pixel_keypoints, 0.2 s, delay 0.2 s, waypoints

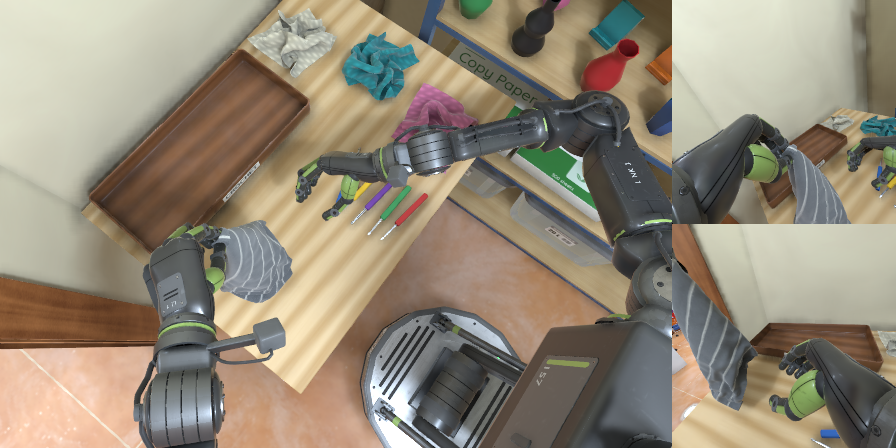R -37 -35 824, -51 70 50, -80 -60 3, 40, tips 14 19 124, 21 74 125, 4 74 125, -13 75 121, -27 76 109. L -157 29 604, 13 -25 96, 49 86 16, 0, tips 16 -44 122, 21 -57 125, 4 -54 124, -12 -52 122, -27 -54 109. Base. Camera 933, 1 -25 -97

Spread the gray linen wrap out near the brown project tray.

R510388491489482492461450492t500501500i500500500m500499500r500500500l500499500 L338580500385541500377522500t501492497i499506497m500501499r500499500l500500500 B500499500
